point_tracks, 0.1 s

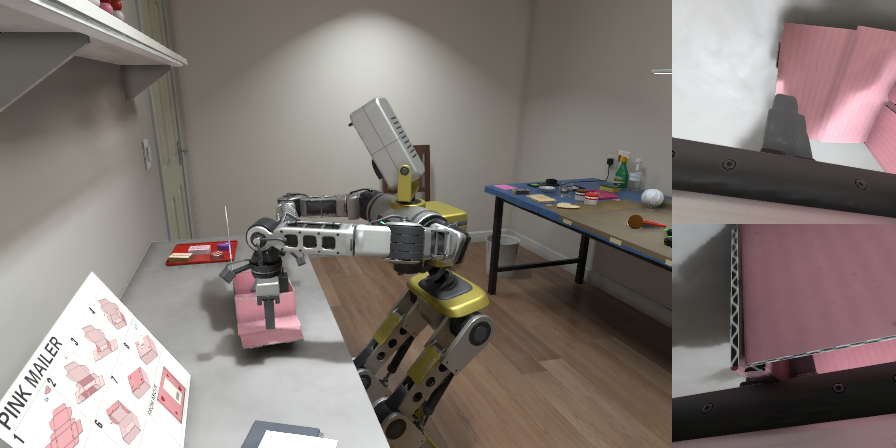R -242 187 1349, -49 87 3, 25 17 -95, 9. L -147 221 1002, 2 95 30, -17 -29 94, 0. Base. Camera 1390, -2 -96 -29
0: (273.9, 250.5, 1.346)
1: (254.2, 283.6, 1.363)
2: (255.0, 286.6, 1.335)
10: (265.6, 272.4, 0.966)
11: (269.2, 319.6, 1.011)
12: (269.5, 324.1, 0.992)
base: (0.000, 0.000, 0.000)

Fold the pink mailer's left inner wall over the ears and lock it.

0: (273.8, 252.3, 1.347)
1: (253.3, 285.1, 1.363)
2: (253.9, 287.9, 1.335)
10: (267.0, 286.0, 0.946)
11: (270.2, 333.5, 0.992)
12: (271.2, 338.4, 0.973)
